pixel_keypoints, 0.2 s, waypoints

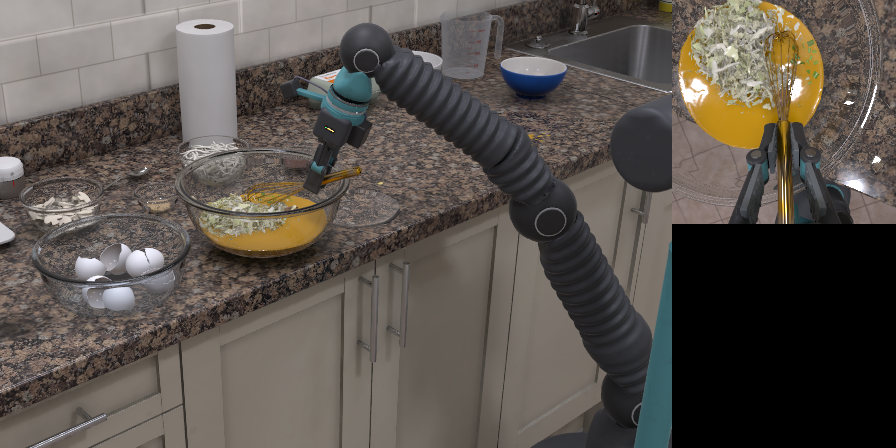R -30 -69 1561, -32 78 53, 39 -40 83, 13. Camera 1633, 1 -90 -44

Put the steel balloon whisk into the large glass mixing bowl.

R504339500474443496486426504
